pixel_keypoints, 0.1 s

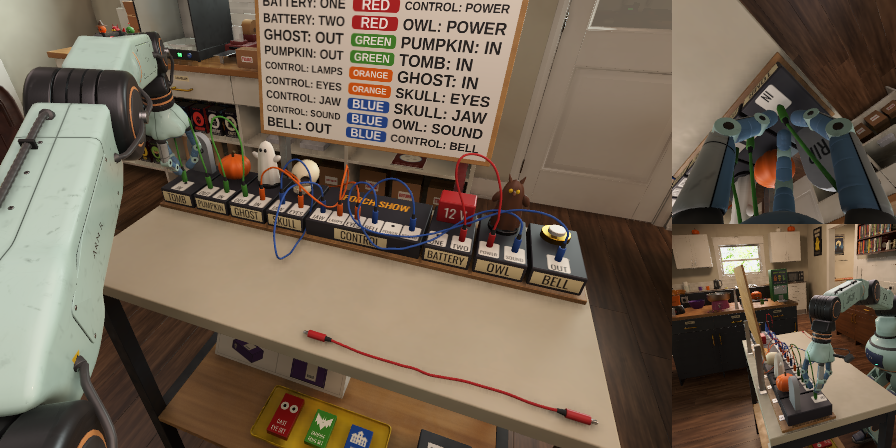R -361 -138 895, 0 71 70, 11 -70 71, 19, tips 0 -17 147, 15 9 146, -15 9 147. Base. Camera 491, 0 -83 -56

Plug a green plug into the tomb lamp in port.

R328339497341418495348401500t500500500i500500500m500500500 B500500500
